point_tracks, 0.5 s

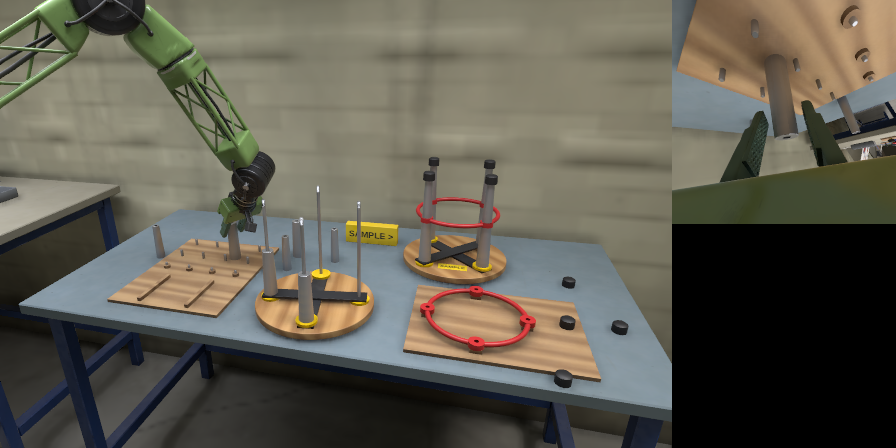R -295 22 1313, -38 60 70, -73 27 -63, 44. Base. Camera 584, -2 -93 -37
0: (240.9, 204.1, 1.229)
1: (240.4, 227.5, 1.333)
2: (220.6, 234.0, 1.293)
base: (0.000, 0.000, 0.000)

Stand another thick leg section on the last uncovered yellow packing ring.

0: (241.2, 205.4, 1.231)
1: (234.5, 230.9, 1.323)
2: (227.0, 233.3, 1.307)
